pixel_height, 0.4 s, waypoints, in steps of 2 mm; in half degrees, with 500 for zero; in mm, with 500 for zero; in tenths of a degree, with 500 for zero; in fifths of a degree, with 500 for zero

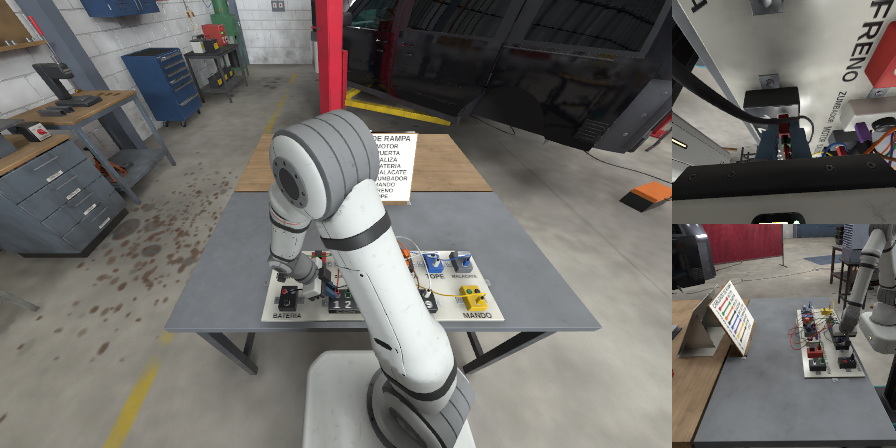R -9 654 338, 54 84 0, 0 0 100, 13. Base. Head 0 46. Camera 1560, 0 72 70, 100 0 0

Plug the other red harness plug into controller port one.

R332291454500500500515 B500500499
